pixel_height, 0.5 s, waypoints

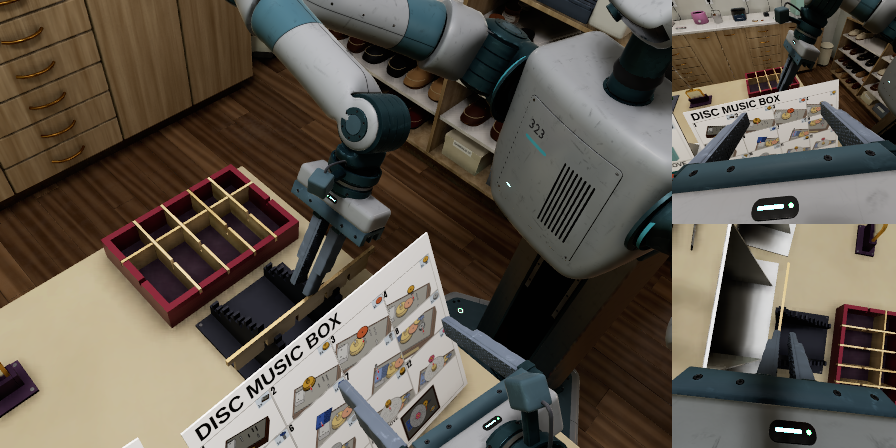R 5 704 479, -29 91 -29, -71 0 70, 15. L 114 585 297, -41 51 75, 84 -11 53, 128. Camera 906, 5 77 64, 100 -7 0

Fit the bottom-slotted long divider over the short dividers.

R308298170500501500500 L402360320500500500500
